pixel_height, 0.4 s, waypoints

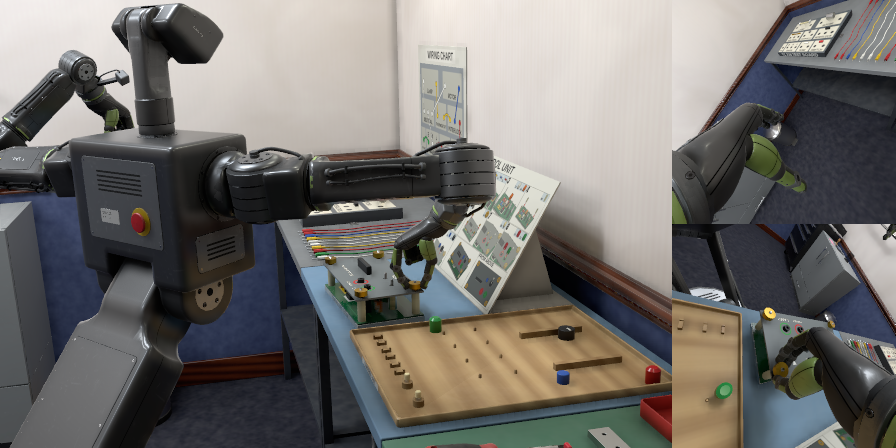R 133 497 1451, 0 100 0, -93 0 37, 17, tips 14 30 124, 24 62 125, 6 63 125, -10 41 57, -22 42 51. L -534 258 1851, 0 100 -1, -31 -1 -95, 96, tips 15 12 123, 21 -106 124, 4 -106 125, -13 -107 122, -28 -104 102. Base. Camera 579, -1 25 97, 100 5 0

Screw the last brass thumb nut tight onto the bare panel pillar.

R413282080500588500485t504516495i499494498m500493498r499502499l500499500 L119146322500500500500 B500500500
